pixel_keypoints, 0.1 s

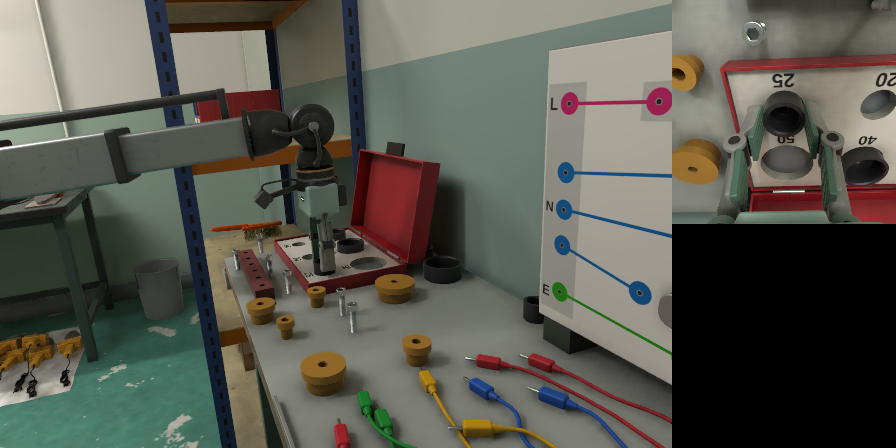R -22 60 801, 8 96 26, -32 -22 92, 36. Camera 310, -8 -96 -26

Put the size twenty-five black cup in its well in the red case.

R480453502491560507483548496
